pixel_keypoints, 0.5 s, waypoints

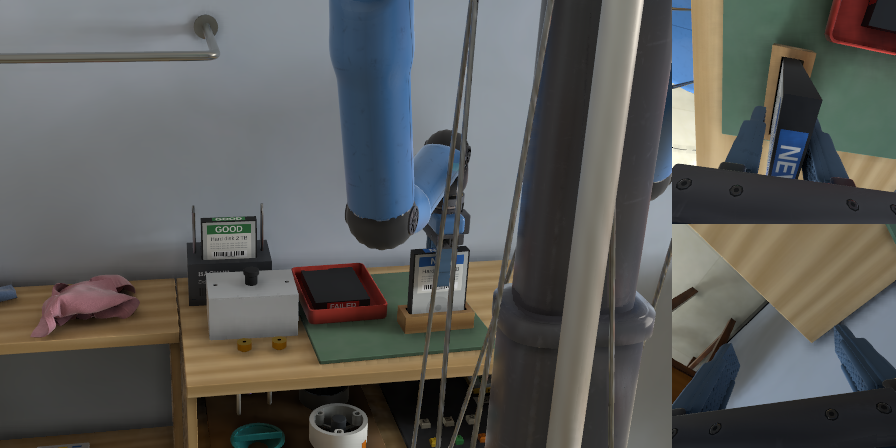R 445 -63 1836, -3 88 46, -93 -20 31, 94. L 179 87 1700, -3 93 37, -22 -37 90, 36. Base. Camera 813, 3 -93 -37

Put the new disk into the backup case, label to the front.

R742361500 L605477500599568492602578508 B499500500
